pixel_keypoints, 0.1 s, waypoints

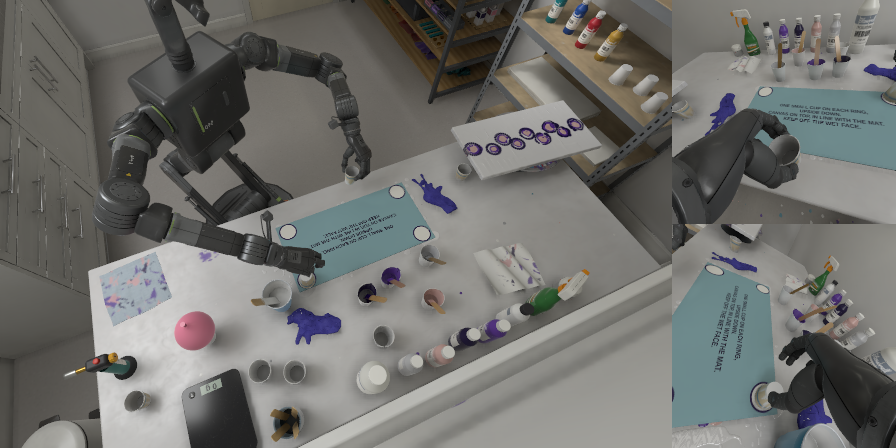R -92 119 1037, 6 35 94, 100 1 -7, 52, tips 15 14 125, 24 80 125, 6 80 125, -10 40 66, -22 39 59. L 55 -181 1201, -29 72 62, -81 -54 24, 38, tips 15 -20 124, 24 -73 125, 6 -74 125, -10 -41 58, -22 -41 52. Base. Camera 1097, 0 -46 -89

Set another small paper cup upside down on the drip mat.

R460537482457544491483546484t500500500i500500500m500500500r500500500l500500500 L528376487508418474518427478t500494499i499504500m501503499r500500500l501501501 B500500500
